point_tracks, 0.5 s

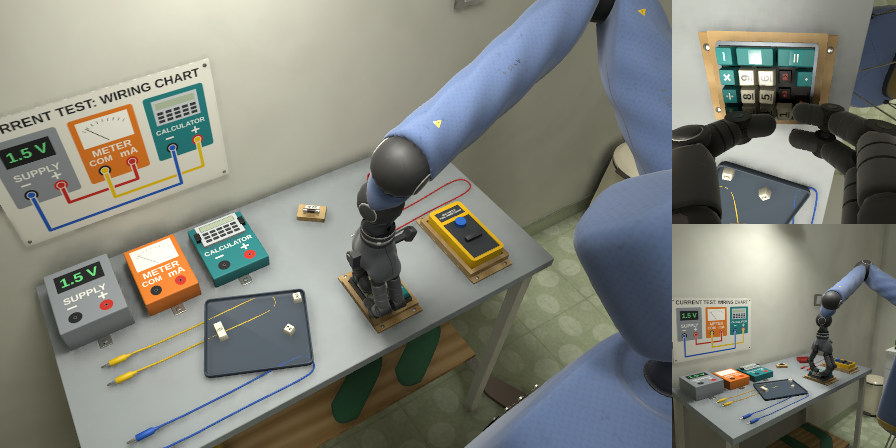R 68 140 1108, -1 67 74, 47 66 -59, 14, tips 0 -20 159, 15 18 160, -15 16 160. Camera 954, 1 -68 -74
0: (374.0, 256.2, 1.019)
1: (365.6, 288.8, 1.118)
2: (374.5, 301.7, 1.098)
3: (0.000, -0.020, 0.159)
4: (0.015, 0.018, 0.160)
5: (-0.015, 0.016, 0.160)

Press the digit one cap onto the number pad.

0: (377.2, 255.2, 1.016)
1: (370.7, 291.6, 1.110)
2: (379.9, 303.9, 1.088)
5: (-0.015, 0.017, 0.160)
